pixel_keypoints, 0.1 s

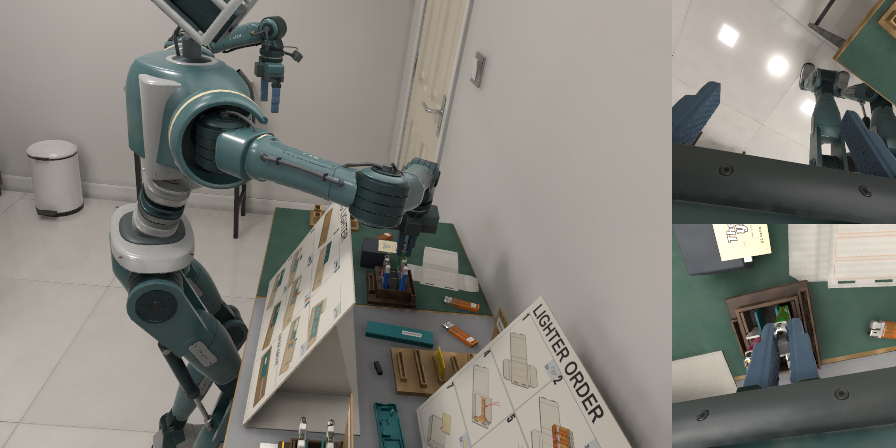R 158 61 1249, -10 79 61, 99 10 4, 10. L -196 -357 1578, -11 88 46, 36 46 -81, 110. Base. Camera 708, 11 -88 -46

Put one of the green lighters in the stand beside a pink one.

R576478502561539502571541502 L435256500 B500500500
